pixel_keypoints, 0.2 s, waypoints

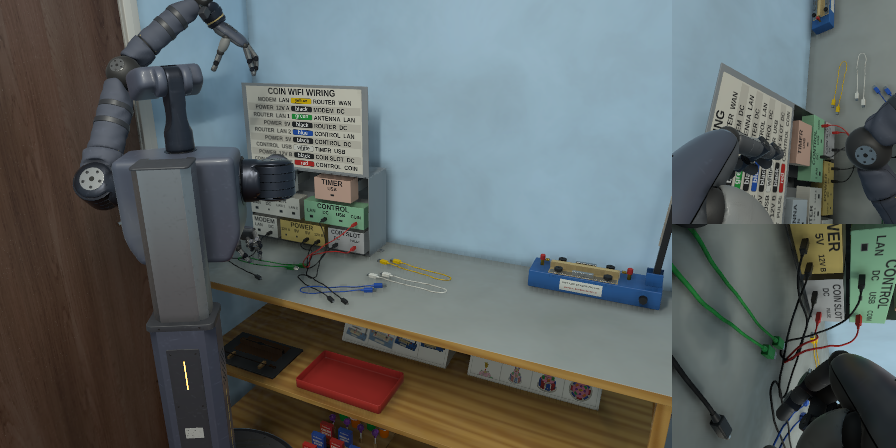R -277 114 1920, 47 84 -27, 78 -24 58, 12, tips 15 28 124, 15 66 125, 6 44 74, -10 40 66, -21 39 59. L -308 -467 1713, -13 87 48, -98 -5 -18, 96, tips 15 12 123, 21 -106 124, 4 -106 125, -13 -107 122, -28 -104 102. Base. Camera 1599, -3 -94 -35

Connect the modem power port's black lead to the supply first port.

R404511502416557504421554501t500500500i500500500m500500500r500500500l500500500 L400208500t500500500i500500500m500500500 B500500500
